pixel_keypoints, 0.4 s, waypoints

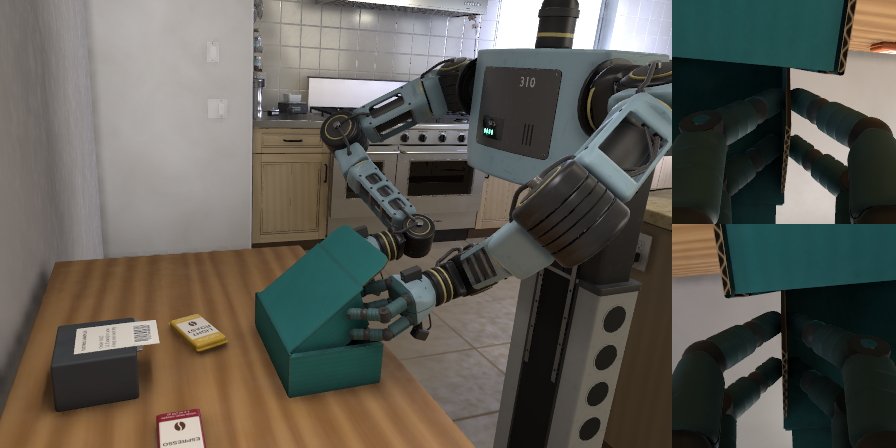R -46 88 995, -93 29 -24, 31 22 -93, 0, tips 19 -7 131, 19 7 131, -19 7 131, -19 -7 130. L 26 147 814, -90 31 -30, 40 36 -84, 0, tips 18 9 130, 19 -6 130, -19 -8 128, -19 7 128. Base. Camera 484, 5 -96 -29

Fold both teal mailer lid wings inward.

R533542499473567500476573500t500510496i500488494m500492496r500513493 L583601501520649498512636503t500505500i500496500m500496501r500505500 B500500500
